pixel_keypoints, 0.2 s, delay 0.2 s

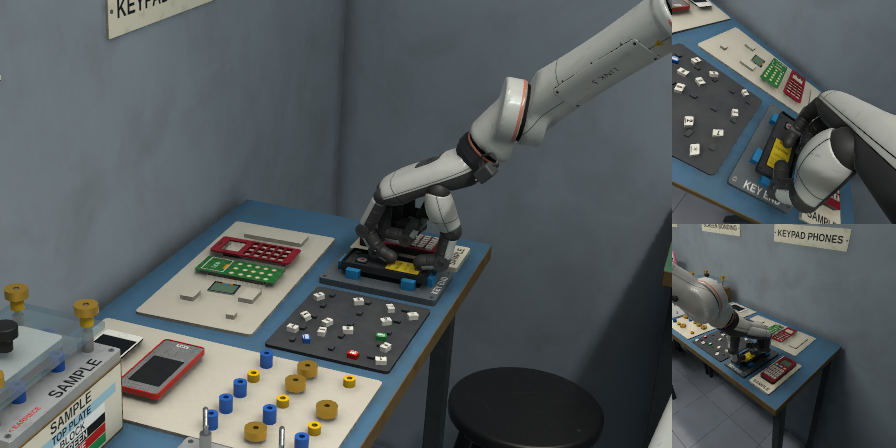R 100 64 1637, -8 92 39, -93 -21 30, 11, tips 24 43 153, 25 88 155, 9 62 105, -14 57 94, -30 55 84. Base. Camera 705, 5 -92 -38

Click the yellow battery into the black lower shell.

R576463503574579503560574502t501506499i501494499m500500492r500500493l501501493 B500500500
